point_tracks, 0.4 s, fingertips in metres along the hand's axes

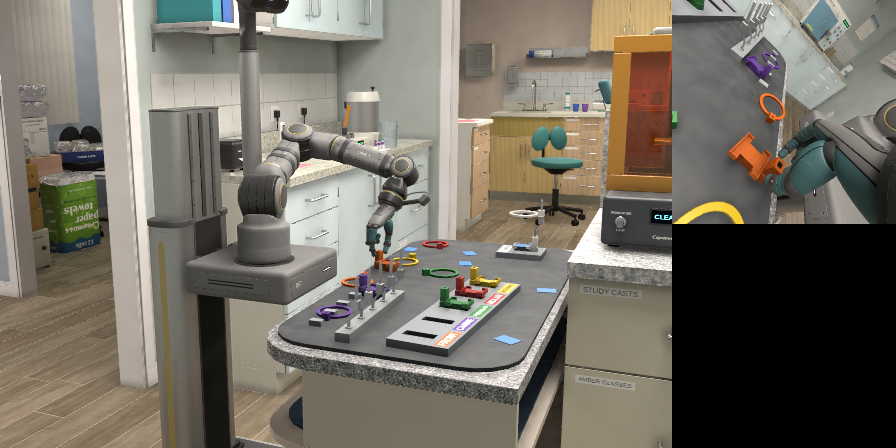R 109 67 1859, 2 98 19, -74 14 -66, 15, tips 12 20 104, 13 59 105, 5 36 62. Base. Camera 481, -1 -98 -19
0: (378.3, 202.4, 1.836)
1: (383.4, 248.7, 1.871)
2: (373.5, 251.1, 1.847)
3 thumb: (0.012, 0.020, 0.104)
4 index: (0.013, 0.059, 0.105)
5 middle: (0.005, 0.036, 0.062)
base: (0.000, 0.000, 0.000)

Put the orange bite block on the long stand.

0: (378.0, 204.4, 1.836)
1: (383.3, 250.7, 1.871)
2: (373.3, 253.0, 1.848)
3 thumb: (0.013, 0.020, 0.104)
4 index: (0.013, 0.058, 0.105)
